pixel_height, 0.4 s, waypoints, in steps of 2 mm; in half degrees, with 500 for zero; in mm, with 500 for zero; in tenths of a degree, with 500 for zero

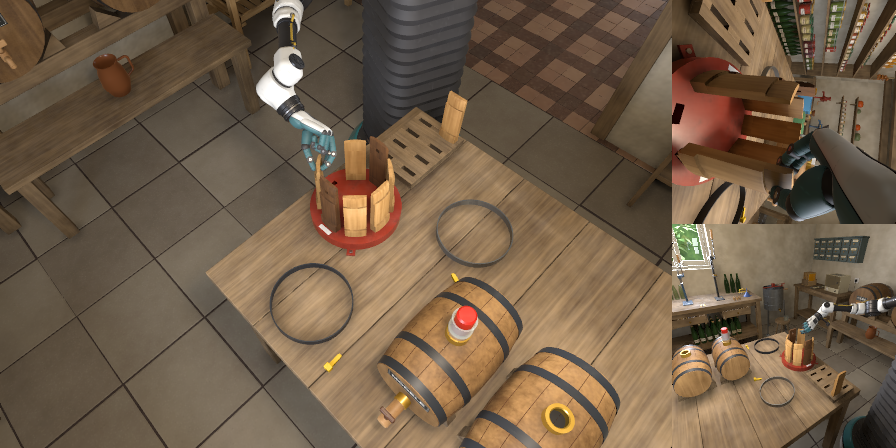R -91 948 754, -1 62 -79, 100 0 -2, 8, tips 15 35 124, 24 58 126, 6 58 125, -10 42 56, -22 42 51. Base. Camera 1909, -4 85 52, 100 5 0

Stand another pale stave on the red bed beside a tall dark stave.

R318166477500500500492t502517494i498491497m500493497r500500500l500500500 B500500500
